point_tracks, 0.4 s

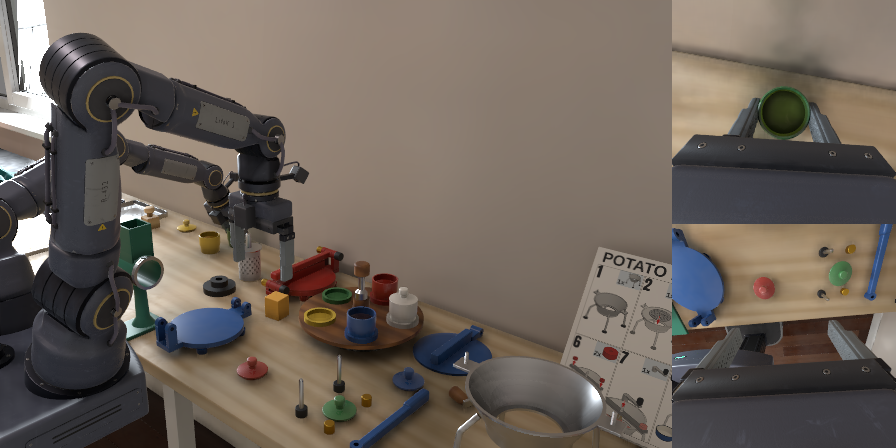R -128 68 1093, -1 94 34, 75 23 -62, 110. L -286 27 1838, 27 71 65, 81 20 -55, 58. Base. Camera 687, 1 -94 -34
0: (258.9, 196.0, 1.053)
1: (236.4, 252.5, 1.134)
2: (287.3, 272.8, 1.053)
10: (220.6, 202.0, 1.760)
11: (246.3, 235.1, 1.816)
12: (226.9, 229.4, 1.860)
base: (0.000, 0.000, 0.000)

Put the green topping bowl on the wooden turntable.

0: (259.0, 196.0, 1.053)
1: (236.6, 252.5, 1.134)
2: (287.4, 272.8, 1.053)
10: (220.3, 201.7, 1.759)
11: (245.5, 234.4, 1.817)
12: (227.6, 229.2, 1.858)
